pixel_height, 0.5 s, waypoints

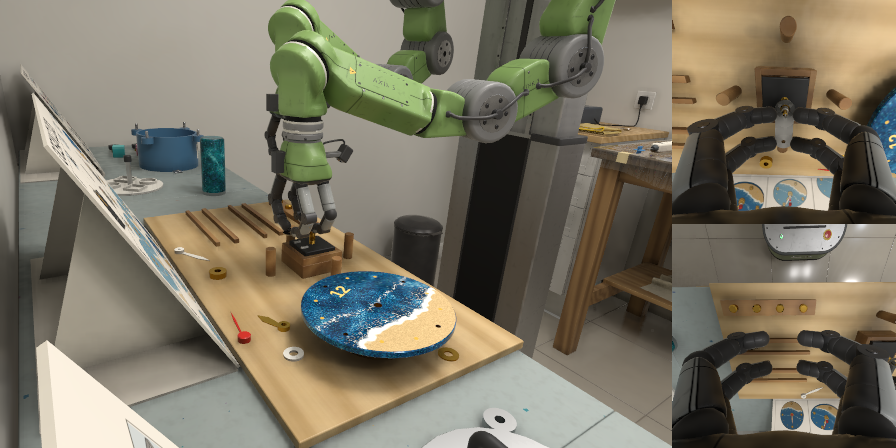R -78 204 890, 0 100 0, 56 0 -83, 27, tips 18 -22 131, 18 21 131, -18 21 131, -18 -21 131. L -41 266 673, 1 100 0, 56 -1 -83, 15, tips 18 16 130, 18 -15 130, -18 -15 130, -18 15 130. Base. Camera 340, 2 35 94, 100 -6 0

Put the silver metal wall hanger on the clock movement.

R290163136500500500499t500500500i500500500m500500500r500500500 L300246050500500500485t500497499i500504498m500505498r500495498 B500500500
